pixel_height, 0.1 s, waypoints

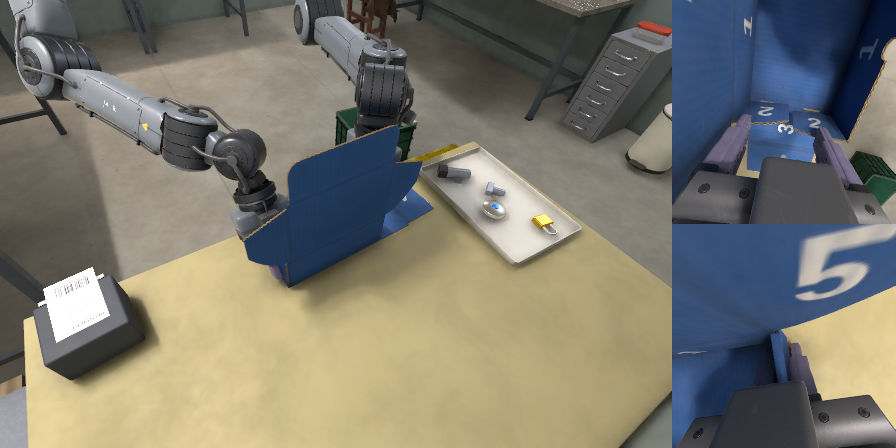R -73 525 342, 29 85 -44, -83 0 -55, 18. L 79 471 482, 0 100 -2, -55 2 84, 77. Base. Camera 555, 3 76 65, 100 -4 0

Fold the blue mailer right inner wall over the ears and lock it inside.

R283267020499500500497 L363194070504499502501 B500500500
